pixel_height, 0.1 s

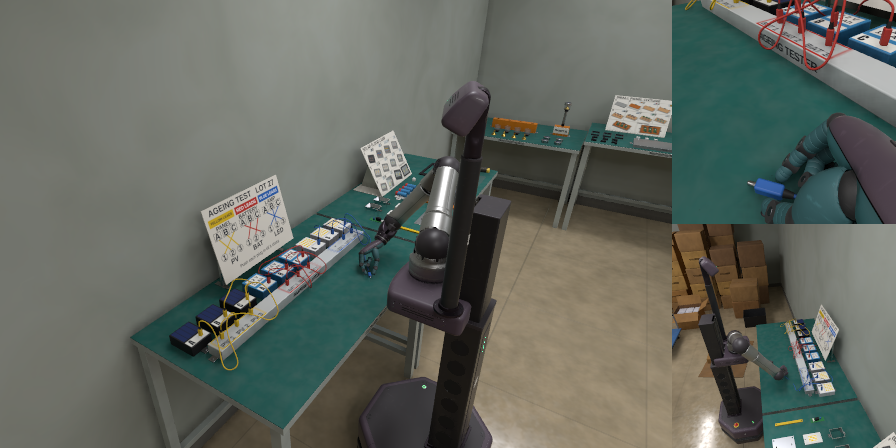R 141 1025 1502, 4 80 -60, -100 0 -7, 8, tips 16 30 125, 15 63 126, 7 44 74, -10 40 66, -21 39 59. Base. Camera 1040, 0 47 88, 100 0 0

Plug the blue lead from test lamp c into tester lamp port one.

R368272008500500500492t499507499i501494500m500500500r500500500l500500499 B500500500
